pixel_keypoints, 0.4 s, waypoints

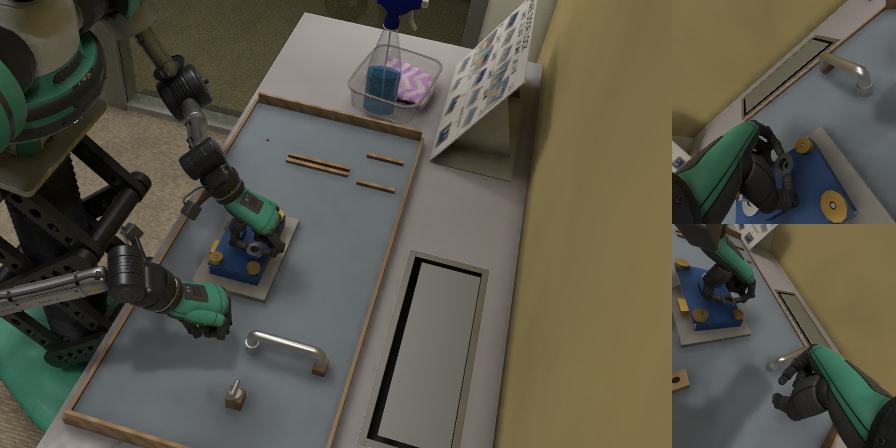R -212 172 1167, -8 68 72, 94 -19 28, 5, tips 15 32 125, 16 61 126, 6 44 74, -10 40 66, -21 39 60. L -149 55 1361, -7 69 72, -96 -23 13, 17, tips 17 -22 107, 18 -63 108, 6 -45 64, -10 -42 58, -22 -41 52. Base. Camera 1838, 8 -69 -72

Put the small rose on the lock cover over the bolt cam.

R366587500362658499379651501t500501500i500499500m500500500r500500499l500500500 L421479502416542502427546503t499498499i501505498m500500500r500500500l501501500 B500500500
